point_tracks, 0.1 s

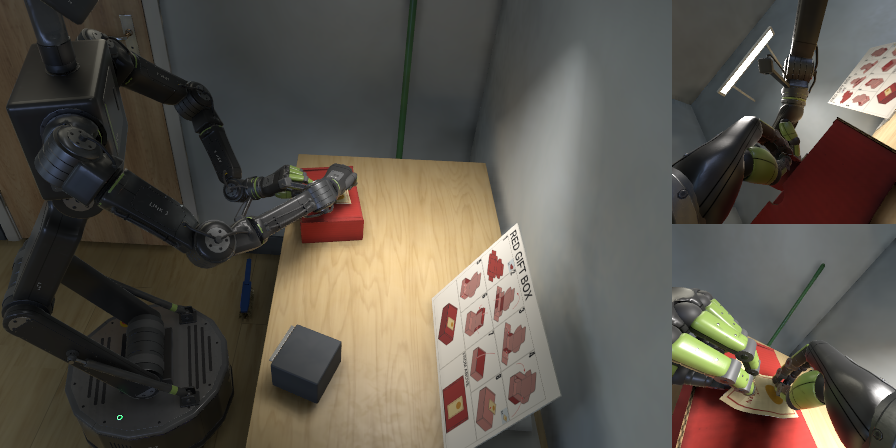R 8 -94 1609, 15 36 92, 34 -89 30, 0, tips 16 43 123, 24 51 126, 6 49 125, -10 42 60, -21 40 55. L -65 -85 1595, 96 22 16, -24 44 86, 0, tips 15 -46 121, 22 -58 125, 4 -54 124, -10 -40 66, -21 -39 60. Base. Camera 1888, 2 -74 -67
0: (331.2, 169.0, 1.498)
1: (336.7, 191.8, 1.606)
2: (339.2, 185.4, 1.612)
3: (0.016, 0.043, 0.123)
4: (0.024, 0.051, 0.126)
5: (0.006, 0.049, 0.125)
6: (-0.010, 0.042, 0.060)
7: (-0.021, 0.040, 0.055)
10: (267.5, 181.5, 1.576)
11: (310.3, 193.4, 1.604)
12: (311.9, 189.7, 1.587)
13: (0.015, -0.046, 0.121)
14: (0.022, -0.058, 0.125)
15: (0.004, -0.054, 0.124)
16: (-0.010, -0.040, 0.066)
17: (-0.021, -0.039, 0.060)
base: (0.000, 0.000, 0.000)

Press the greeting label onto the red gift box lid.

0: (331.0, 172.4, 1.506)
1: (336.6, 194.9, 1.614)
2: (339.1, 188.4, 1.620)
3: (0.016, 0.044, 0.122)
4: (0.024, 0.049, 0.125)
6: (-0.010, 0.042, 0.059)
7: (-0.021, 0.040, 0.054)
10: (267.4, 181.5, 1.576)
11: (310.3, 193.4, 1.604)
12: (311.9, 189.8, 1.587)
13: (0.015, -0.050, 0.120)
14: (0.021, -0.055, 0.124)
15: (0.004, -0.052, 0.123)
16: (-0.010, -0.041, 0.066)
17: (-0.021, -0.039, 0.059)
